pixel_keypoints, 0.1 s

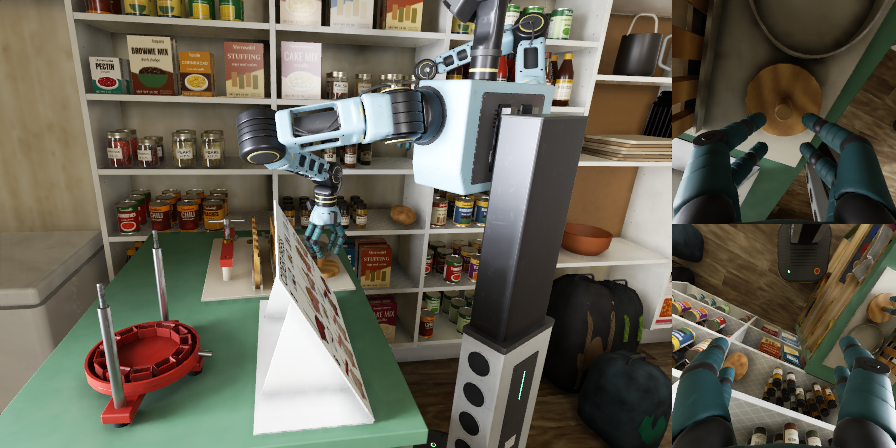R 266 -259 1292, -3 95 31, -81 16 -57, 112, tips 19 -66 131, 19 66 131, -19 66 131, -19 -66 131. L -32 73 1142, -3 95 31, 83 -15 54, 36, tips 19 26 131, 19 -26 131, -19 -26 131, -19 26 131. Base. Camera 507, 3 -95 -31

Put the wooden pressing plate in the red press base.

R584322500 L489485504497541506479548502t500500500i500500500m500500500r500500500 B500500500
